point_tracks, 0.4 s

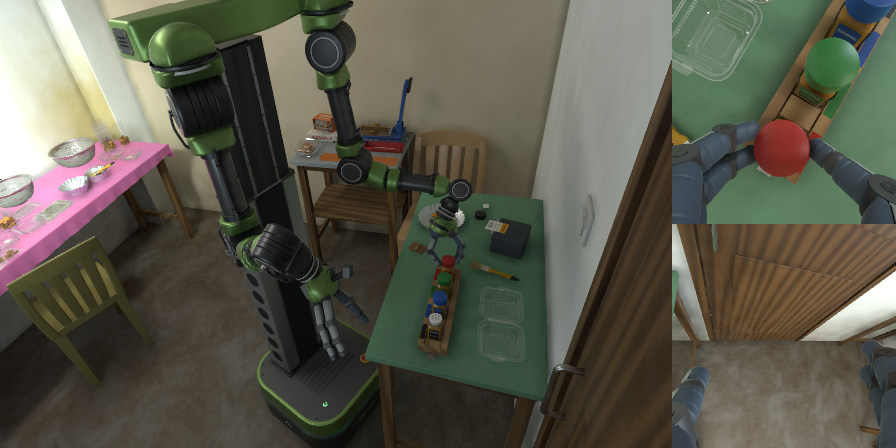R 30 221 865, 52 85 -2, -40 22 -89, 126, tips 0 -75 146, 12 74 147, -12 74 147. L 367 118 1397, 20 94 27, -98 21 2, 39, tips 0 28 145, 12 -29 146, -12 -28 147. Base. Camera 1091, -11 -79 -61
0: (319.3, 281.1, 0.868)
1: (362.2, 316.7, 0.930)
2: (335.6, 348.9, 0.800)
3: (0.000, -0.075, 0.146)
4: (0.012, 0.074, 0.147)
5: (-0.012, 0.074, 0.147)
10: (441.6, 224.5, 1.365)
11: (437.7, 260.8, 1.397)
12: (455.5, 257.1, 1.396)
13: (0.000, 0.028, 0.145)
14: (0.012, -0.029, 0.146)
15: (-0.012, -0.028, 0.147)
base: (0.000, 0.000, 0.000)

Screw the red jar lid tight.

0: (319.3, 281.1, 0.868)
1: (362.3, 316.7, 0.930)
2: (335.6, 348.9, 0.800)
10: (434.5, 229.4, 1.350)
11: (441.2, 265.3, 1.380)
12: (451.7, 253.8, 1.410)
13: (0.000, 0.029, 0.145)
14: (0.012, -0.031, 0.146)
15: (-0.012, -0.030, 0.146)
